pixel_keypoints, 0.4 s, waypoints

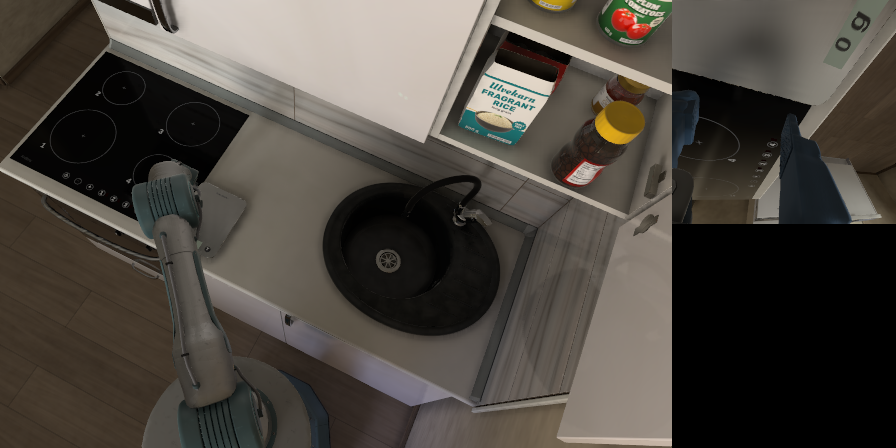R -517 -28 1465, -44 38 82, -35 76 -54, 90. Camera 1414, 6 -40 -92

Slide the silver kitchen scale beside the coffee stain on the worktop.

R340467516344472515324512515
